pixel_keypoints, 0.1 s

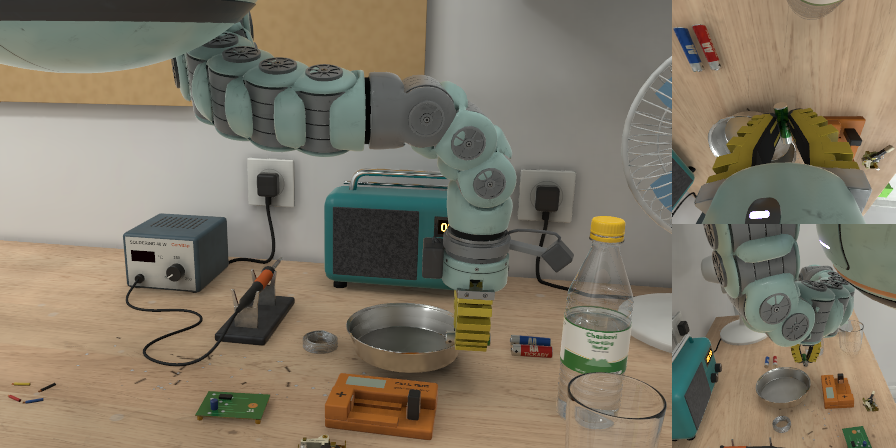R 150 120 768, 1 93 37, -13 37 -92, 10. Camera 393, 0 -96 -27

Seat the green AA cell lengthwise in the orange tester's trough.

R603519461598659465598679470
